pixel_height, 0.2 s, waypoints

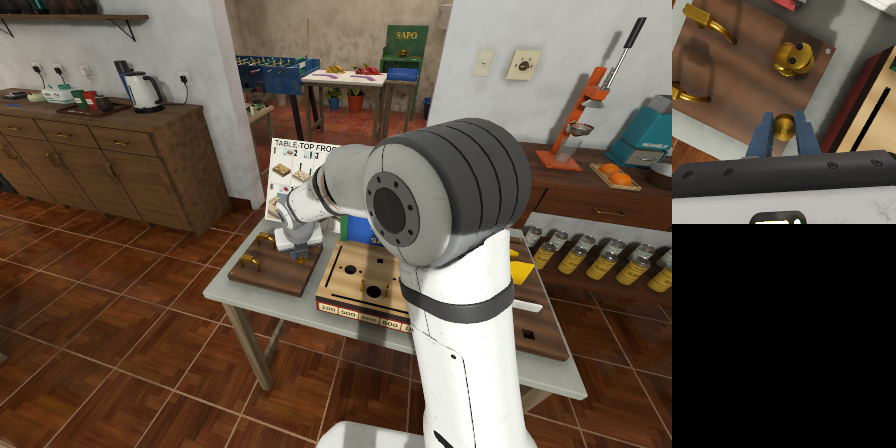R -101 528 516, -9 94 34, 96 0 26, 23. Base. Camera 603, 0 63 77, 100 0 0

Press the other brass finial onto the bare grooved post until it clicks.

R306237121500501500477 B500500500
